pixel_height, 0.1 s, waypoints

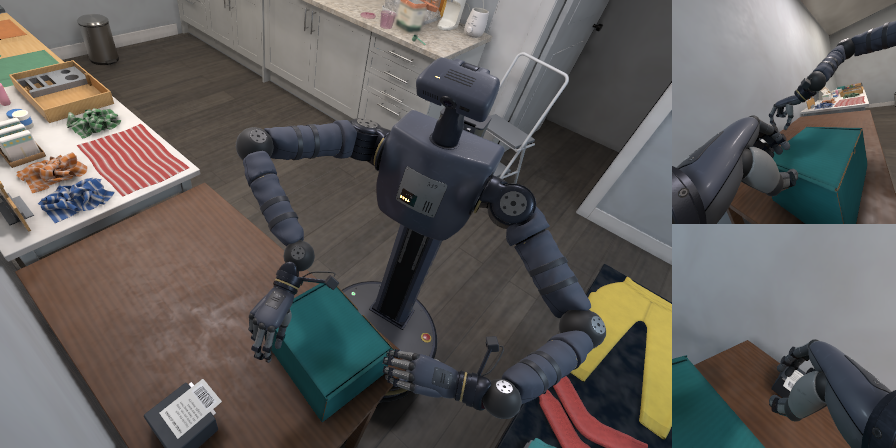R -53 864 437, -5 91 -42, -47 -39 -79, 37, tips 15 21 124, 24 72 125, 6 73 125, -10 40 66, -21 40 60. L 233 841 414, -51 71 48, 82 57 2, 31, tips 15 -24 124, 21 -70 125, 4 -70 126, -13 -71 122, -28 -72 109. Base. Camera 1057, 8 71 70, 99 -11 0

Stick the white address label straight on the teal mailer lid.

R257354184499501500499t500501500i500500500m500500500r500500501l500500500 L394363220487504493501t500500500i500500500m500501500r500500500l500500500 B500500500
